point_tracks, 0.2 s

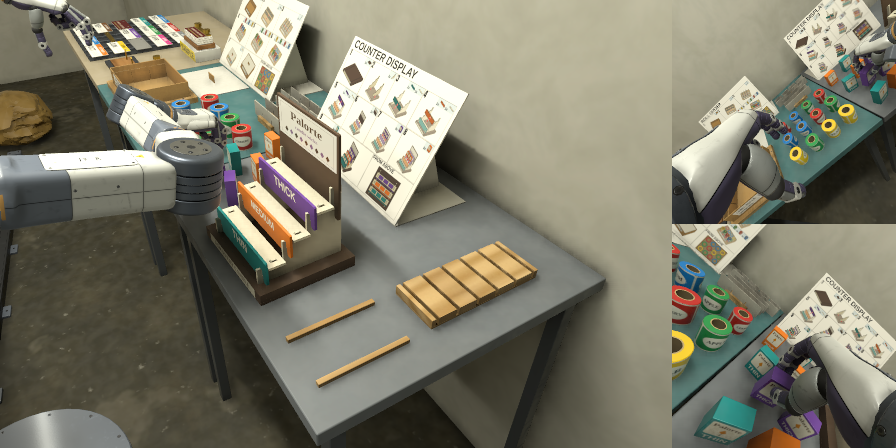R -283 -168 1195, 24 65 73, 71 -62 33, 20, tips 15 28 124, 23 63 125, 7 64 125, -10 41 57, -21 40 52. L -621 -415 1225, 17 76 63, -92 35 -18, 76, tips 15 -1 125, 24 -92 125, 6 -92 125, -10 -40 66, -21 -39 59. Base. Camera 664, 0 -81 -59
0: (186.5, 105.7, 1.108)
1: (202.7, 153.8, 1.189)
2: (216.8, 143.4, 1.202)
3: (0.015, 0.028, 0.124)
4: (0.023, 0.063, 0.125)
5: (0.007, 0.064, 0.125)
6: (-0.010, 0.041, 0.057)
7: (-0.021, 0.040, 0.052)
10: (40.1, -9.7, 1.149)
11: (45.8, 50.1, 1.216)
12: (87.8, 37.9, 1.234)
13: (0.015, -0.001, 0.125)
14: (0.024, -0.092, 0.125)
15: (0.006, -0.092, 0.125)
16: (-0.010, -0.040, 0.066)
17: (-0.021, -0.039, 0.059)
base: (0.000, 0.000, 0.000)

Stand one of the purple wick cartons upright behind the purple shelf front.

0: (186.1, 101.3, 1.095)
1: (205.3, 148.0, 1.179)
2: (214.3, 141.4, 1.187)
3: (0.016, 0.039, 0.121)
4: (0.023, 0.058, 0.124)
5: (0.006, 0.059, 0.123)
6: (-0.010, 0.043, 0.056)
7: (-0.021, 0.041, 0.051)
10: (40.2, -9.7, 1.149)
11: (45.9, 50.0, 1.216)
12: (87.7, 37.9, 1.234)
13: (0.015, -0.001, 0.124)
14: (0.024, -0.093, 0.125)
15: (0.006, -0.093, 0.125)
